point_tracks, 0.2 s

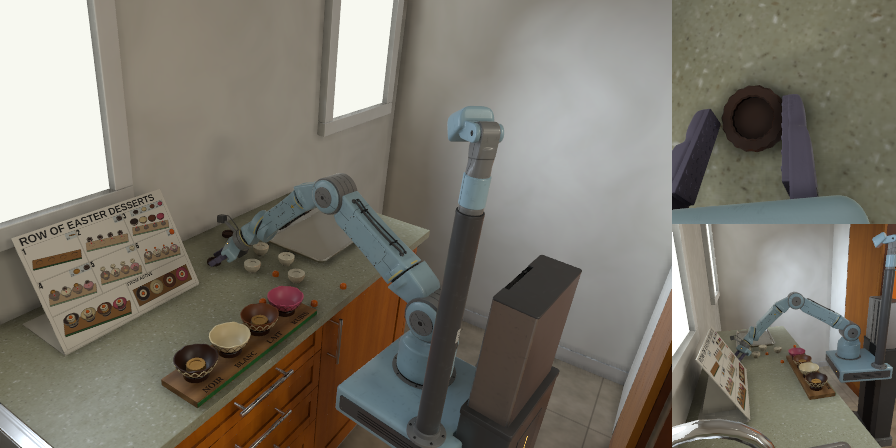R -382 99 1720, -83 48 29, 6 -43 90, 47. Base. Camera 884, 7 -90 -43
0: (245.6, 236.3, 1.686)
1: (213.7, 258.9, 1.690)
2: (219.2, 248.9, 1.750)
base: (0.000, 0.000, 0.000)

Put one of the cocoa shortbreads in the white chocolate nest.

0: (245.6, 236.2, 1.686)
1: (213.2, 259.7, 1.685)
2: (219.6, 248.1, 1.755)
